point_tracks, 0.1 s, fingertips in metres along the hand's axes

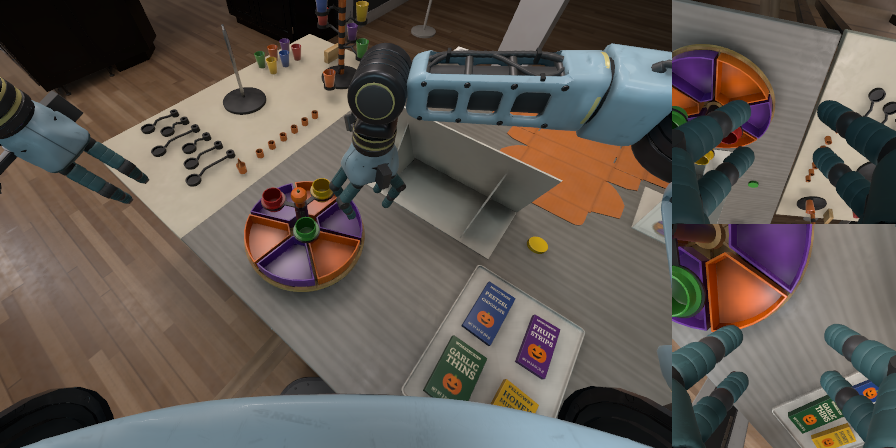R 53 -44 516, 0 53 85, 93 -30 19, 52, tips 18 -34 131, 19 34 131, -19 34 131, -19 -34 131. L -328 -68 426, 14 34 93, -86 -42 29, 42, tips 19 29 131, 19 -29 131, -19 -29 131, -19 29 131. Base. Head 0 57. Camera 658, 0 -54 -84
0: (370.8, 149.3, 0.415)
1: (345.6, 204.7, 0.509)
2: (381.9, 193.3, 0.523)
3 thumb: (0.018, -0.034, 0.131)
4 index: (0.019, 0.034, 0.131)
5 middle: (-0.019, 0.034, 0.131)
6 ring: (-0.019, -0.034, 0.131)
10: (24.2, 125.0, 0.314)
11: (103.8, 170.3, 0.435)
12: (130.4, 185.8, 0.417)
13 thumb: (0.019, 0.029, 0.131)
14 index: (0.019, -0.029, 0.131)
15 middle: (-0.019, -0.029, 0.131)
16 ring: (-0.019, 0.029, 0.131)
base: (0.000, 0.000, 0.000)
head: (-0.001, 0.994)

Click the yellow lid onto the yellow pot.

0: (430.2, 137.5, 0.406)
1: (392.6, 193.8, 0.504)
2: (431.6, 188.1, 0.509)
10: (23.9, 125.1, 0.314)
11: (103.4, 170.4, 0.435)
12: (130.2, 185.9, 0.417)
head: (-0.003, 0.994)
